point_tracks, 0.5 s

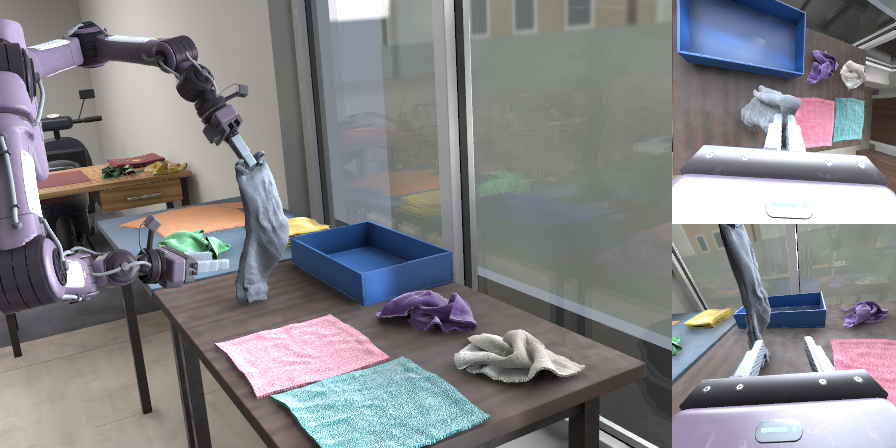R -251 76 1388, 77 -4 64, 64 19 -75, 58. L -192 -138 1491, 56 82 5, 35 -18 -92, 6. Base. Camera 544, -8 -97 -25
0: (158.7, 264.1, 1.311)
1: (203.9, 255.5, 1.417)
2: (222.8, 264.2, 1.359)
10: (217.0, 115.6, 1.486)
11: (249.4, 159.2, 1.479)
12: (246.7, 162.3, 1.503)
base: (0.000, 0.000, 0.000)

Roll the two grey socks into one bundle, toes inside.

0: (159.2, 274.0, 1.328)
1: (203.3, 274.0, 1.436)
2: (222.9, 276.5, 1.374)
10: (212.8, 81.5, 1.447)
11: (252.4, 119.1, 1.432)
12: (250.5, 124.3, 1.456)
